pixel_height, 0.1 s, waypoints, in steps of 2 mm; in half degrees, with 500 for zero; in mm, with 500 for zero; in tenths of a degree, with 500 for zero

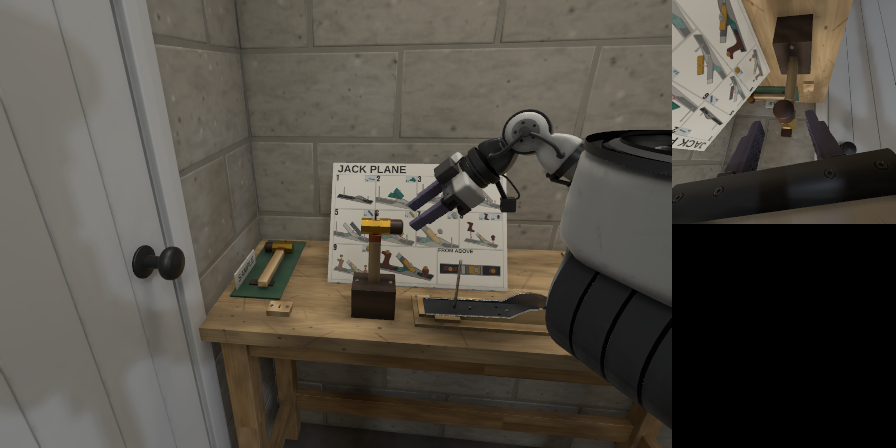R 148 245 625, -67 69 28, -12 27 -96, 50. Base. Camera 1294, -1 39 92, 100 1 0

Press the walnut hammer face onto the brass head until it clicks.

R435191548501500501500 B500500500
